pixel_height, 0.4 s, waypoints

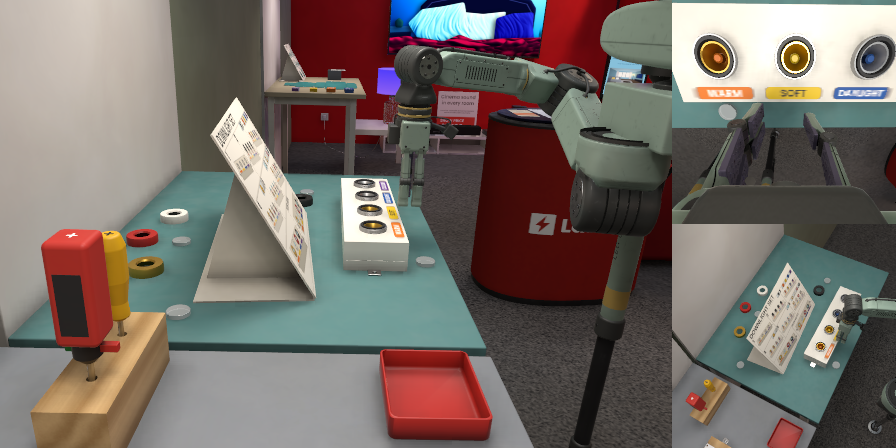R 151 309 1050, -1 100 1, 0 -1 100, 51. Base. Camera 413, 1 34 94, 100 -3 0

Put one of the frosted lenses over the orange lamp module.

R424223073499500500500 B500500500
